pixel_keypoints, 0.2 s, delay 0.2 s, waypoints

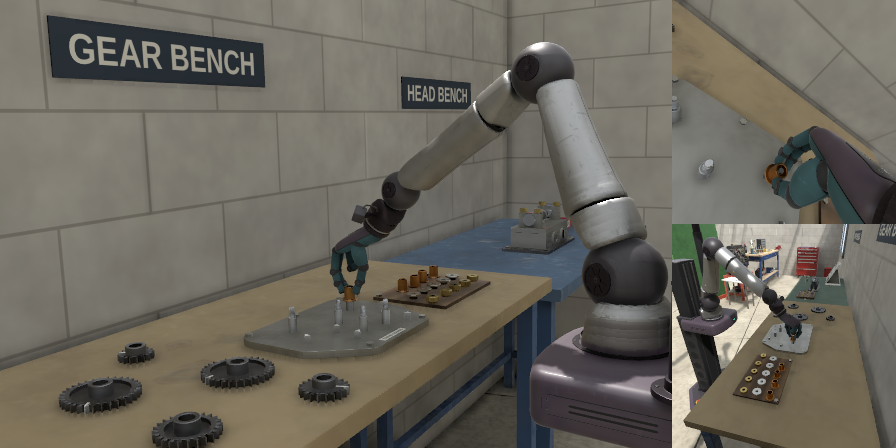R 30 132 1398, 1 99 14, -79 -8 61, 14, tips 15 32 124, 24 62 125, 6 60 125, -10 42 56, -22 42 51. Base. Camera 1241, -3 -99 -14

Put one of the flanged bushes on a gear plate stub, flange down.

R513523502518608506510606499t501509498i499494498m500495498r500500500l501500500 B500499500
